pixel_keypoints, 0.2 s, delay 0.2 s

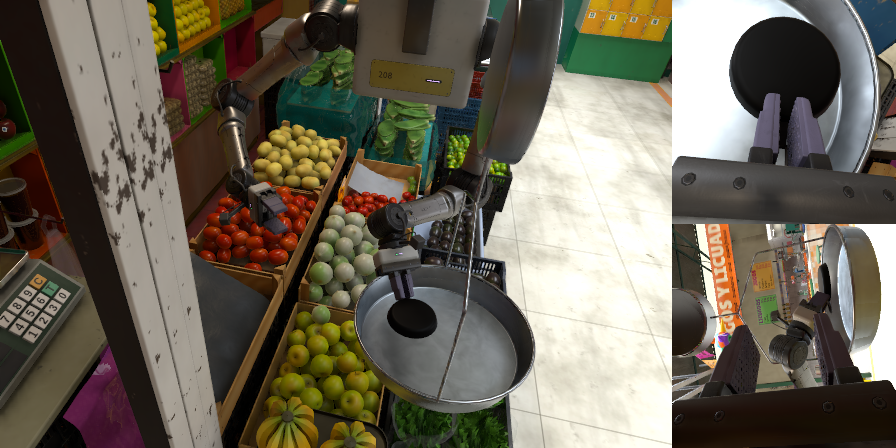R -139 -11 1147, 60 50 -62, -5 80 60, 50. L 155 158 1077, 19 95 -25, -96 13 -26, 11. Base. Camera 1911, 5 -80 -59

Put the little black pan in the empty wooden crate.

R418457500442474500442509500 L550512498558587498567584495
